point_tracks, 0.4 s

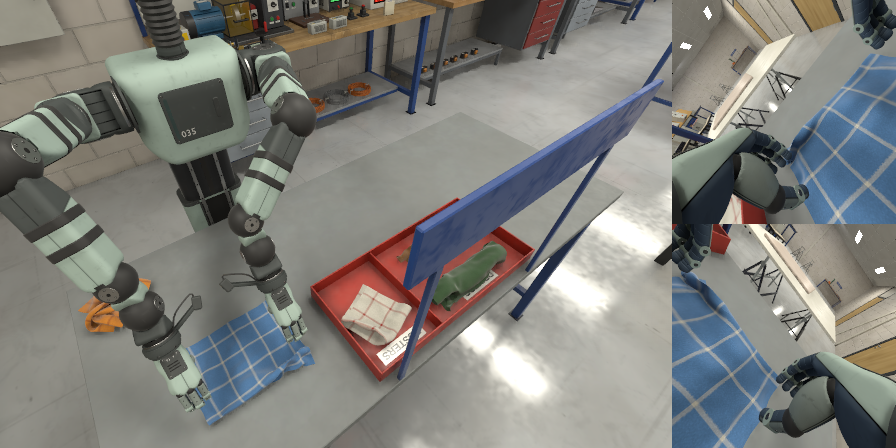R -273 325 681, 1 69 72, 60 57 -56, 34, tips 13 16 104, 18 63 105, 4 63 105, -11 63 102. L -114 236 766, 0 69 72, -59 -58 56, 34, tips 12 -16 104, 18 -63 105, 4 -63 106, -11 -63 102. Base. Camera 770, -1 -69 -72
0: (178.0, 361.4, 0.595)
1: (193.3, 374.4, 0.697)
2: (203.7, 397.2, 0.666)
3: (0.013, 0.016, 0.104)
4: (0.018, 0.063, 0.105)
5: (0.004, 0.063, 0.105)
6: (-0.011, 0.063, 0.102)
10: (278.1, 299.9, 0.679)
11: (278.3, 319.3, 0.781)
12: (290.6, 337.6, 0.750)
13: (0.012, -0.016, 0.104)
14: (0.018, -0.063, 0.105)
15: (0.004, -0.063, 0.106)
16: (-0.011, -0.063, 0.102)
base: (0.000, 0.000, 0.000)

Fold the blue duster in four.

0: (182.6, 362.9, 0.615)
1: (197.0, 376.1, 0.716)
2: (206.6, 398.5, 0.685)
3: (0.012, 0.015, 0.104)
10: (278.2, 306.5, 0.694)
11: (278.6, 324.5, 0.796)
12: (290.4, 342.8, 0.765)
15: (0.004, -0.064, 0.105)
